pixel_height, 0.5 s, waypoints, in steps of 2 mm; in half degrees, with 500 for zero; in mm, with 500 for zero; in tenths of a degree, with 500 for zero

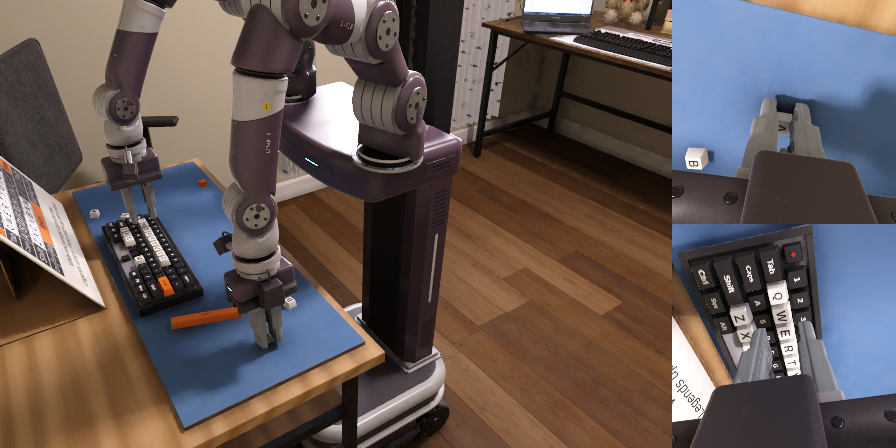R -387 563 924, 1 100 -1, 86 0 52, 25. L -112 610 631, 5 99 -9, -83 -1 -55, 14. Base. Camera 1399, 0 54 84, 100 1 0

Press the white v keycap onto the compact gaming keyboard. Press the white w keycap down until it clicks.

R140210418501500501500 L267333395500500500497 B501499500
